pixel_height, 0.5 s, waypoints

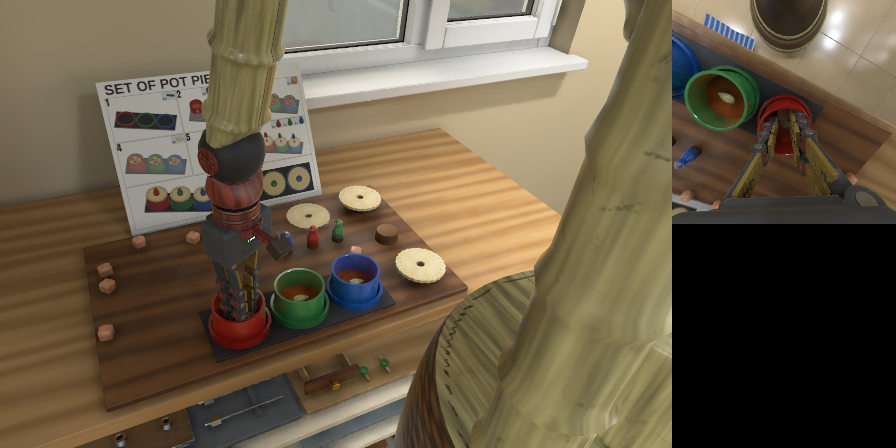R -113 586 564, 0 100 1, -58 0 -81, 19. Base. Camera 651, 3 59 80, 100 -6 0

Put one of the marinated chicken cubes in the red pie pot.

R243306064500500500515 B500500500
